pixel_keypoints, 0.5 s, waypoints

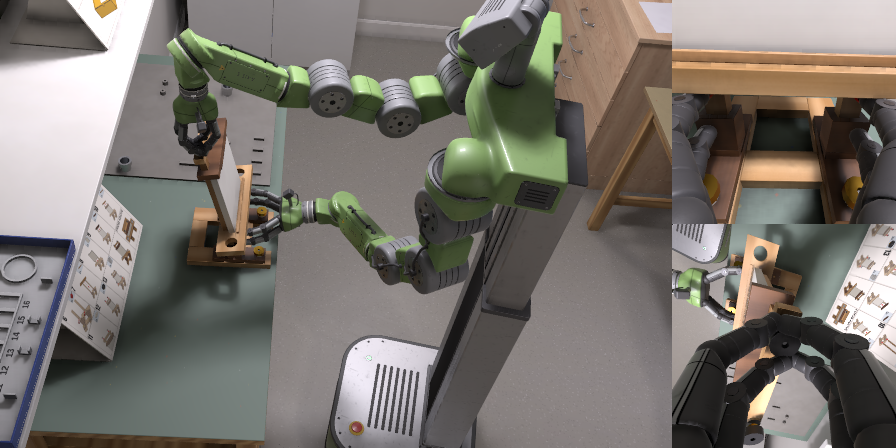R -309 -176 1653, -8 65 75, -95 19 -26, 0, tips 19 -8 148, 18 2 144, -18 9 147, -18 2 144. L -234 -19 1946, -99 8 8, -1 -76 65, 124, tips 19 70 146, 18 -70 147, -18 -70 147, -18 70 147. Base. Camera 1579, 10 -65 -76

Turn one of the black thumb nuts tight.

R359320500371380502354384499t499492499i500519503m500509499r500477503 L456483500413460499409517501t499500500i500501500m500500500r500501500 B500500500
